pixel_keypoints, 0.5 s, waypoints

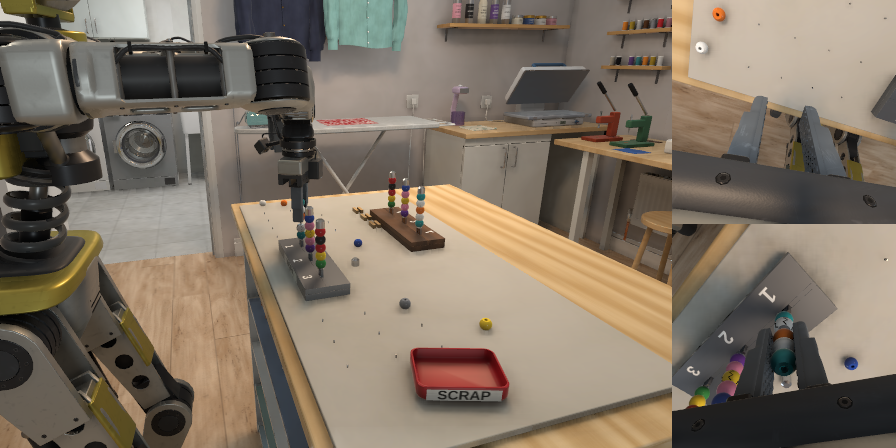R -72 -20 938, 0 94 33, 24 -32 92, 17. L -144 -189 1121, 0 94 33, 39 31 -87, 30. Base. Camera 1213, 0 -94 -33

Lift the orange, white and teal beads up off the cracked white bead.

R461353479462446489464443472 L438306500 B500500500
